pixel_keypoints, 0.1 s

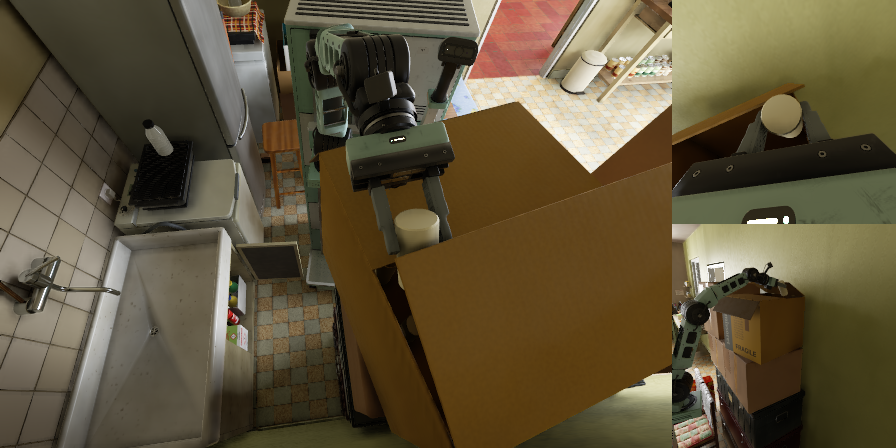R 88 15 325, 18 95 -26, -98 19 -1, 45. Camera 2175, 2 -50 -87

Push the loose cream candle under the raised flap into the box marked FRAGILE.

R552394523601531525552545525
